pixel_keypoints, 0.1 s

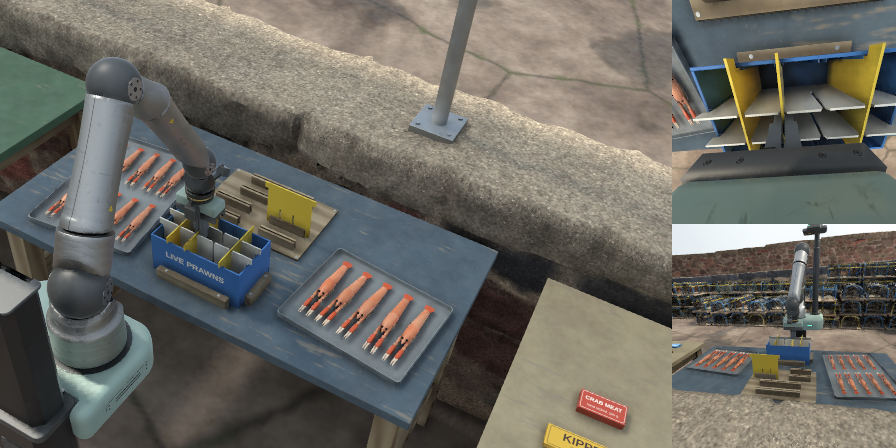R -333 23 1831, -10 73 67, 88 38 -28, 2. Base. Camera 1401, 11 -74 -67

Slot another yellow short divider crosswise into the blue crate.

R364458500358507502373518498 B500500500
